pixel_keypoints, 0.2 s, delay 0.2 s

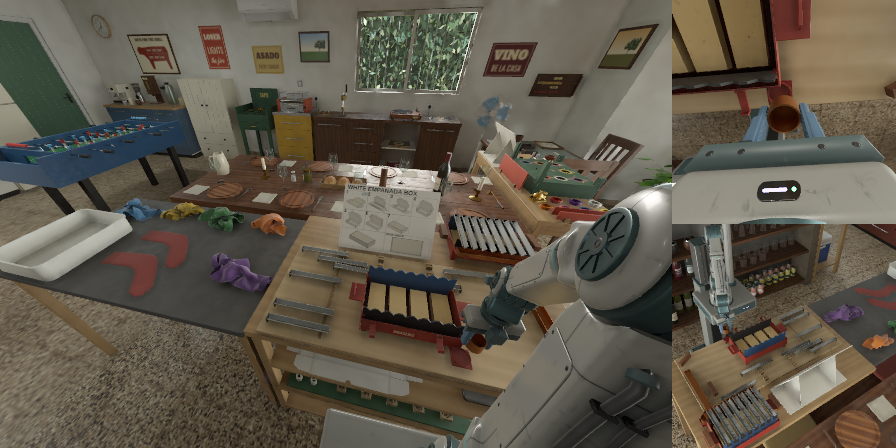R 365 307 584, 0 80 60, 98 12 -17, 43. Base. Camera 726, 0 -81 -59

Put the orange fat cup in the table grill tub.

R645656560619687549638693553 B500500500
